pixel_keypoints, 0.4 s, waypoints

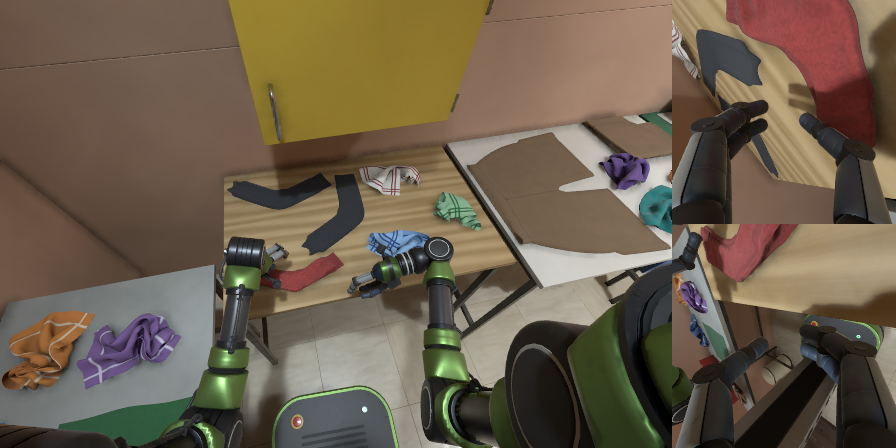R 64 187 815, -65 56 52, 72 25 64, 34, tips 0 -26 145, 12 25 147, -12 25 146. L -180 110 875, 28 -5 96, -60 77 21, 34, tips 0 26 146, 12 -25 147, -12 -25 147. Base. Head -9 54. Camera 1622, 0 -58 -81

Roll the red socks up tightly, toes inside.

R553567500514596497529599503t500500500i500500500m500500500 L417552517431562510444554514t500498500i500501500m500501500 E500500
